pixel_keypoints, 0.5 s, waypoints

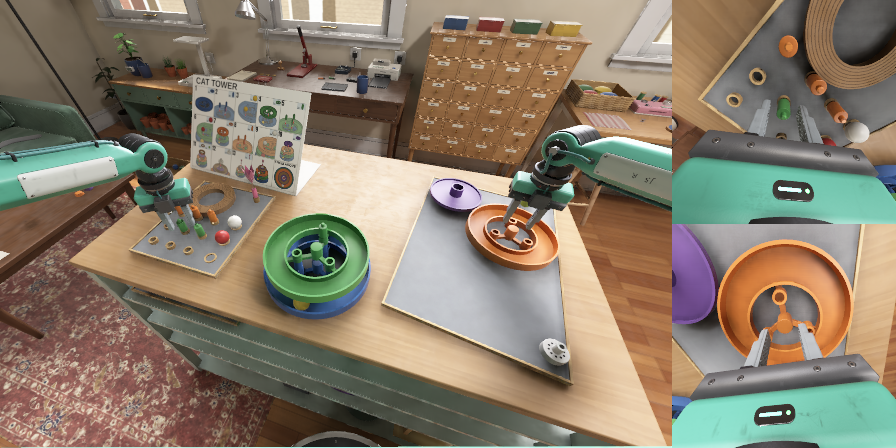R 461 -9 693, -1 69 72, 90 32 -30, 42. L -410 -2 727, -1 70 71, 94 -24 24, 39. Base. Camera 559, 0 -70 -71

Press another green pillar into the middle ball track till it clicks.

R707436499667487499694499499 L325445502349496495341499508 B500500500
